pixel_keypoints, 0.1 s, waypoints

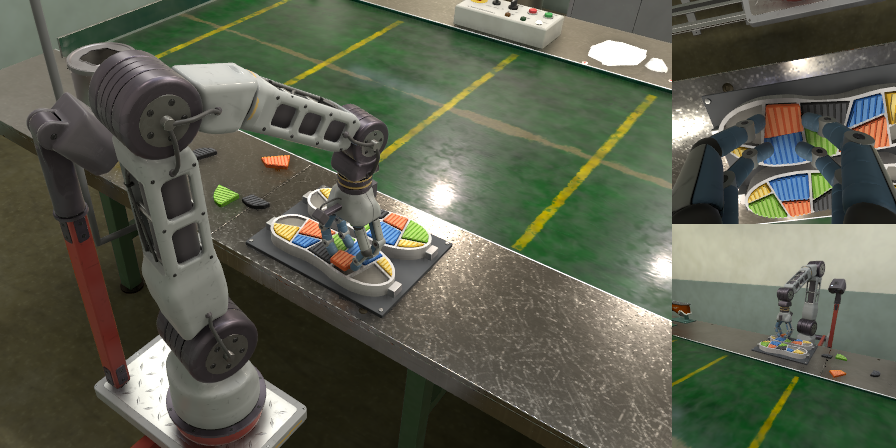R 28 51 1255, -2 78 62, -71 -45 54, 38, tips 18 -27 146, 18 27 146, -18 21 145, -18 -20 145. Camera 879, 2 -78 -62

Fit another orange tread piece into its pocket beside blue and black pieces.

R518462501523548504507532498t500504500i500495499m500501501r500499501
